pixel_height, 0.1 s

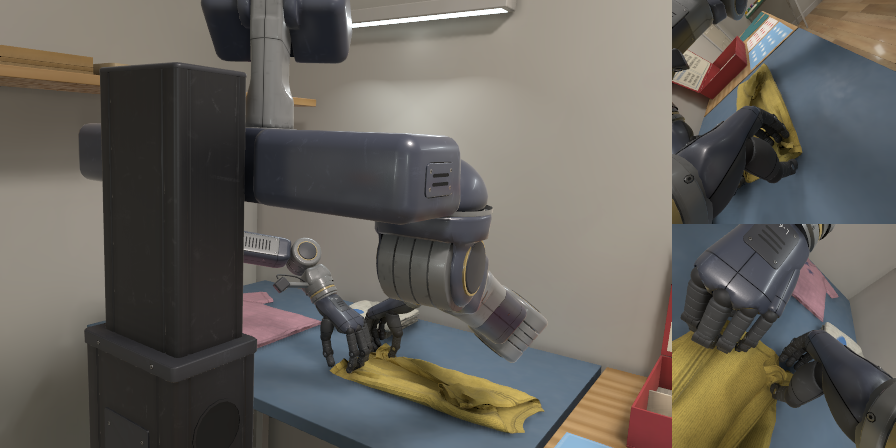R 118 465 1199, 0 100 0, -79 0 61, 36, tips 15 21 124, 21 73 125, 4 72 125, -12 73 121, -28 75 109. L 28 464 1114, 4 100 -3, -79 5 60, 36, tips 15 -21 124, 21 -72 126, 4 -72 125, -12 -73 122, -28 -75 110. Base. Camera 484, 1 16 99, 100 -4 0

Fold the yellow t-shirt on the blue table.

R381350018500500500501t500500501i500500500m500500500r500500500l500500500 L340363017t500500500i500500500m500500500r500500500l500500500 B500500500
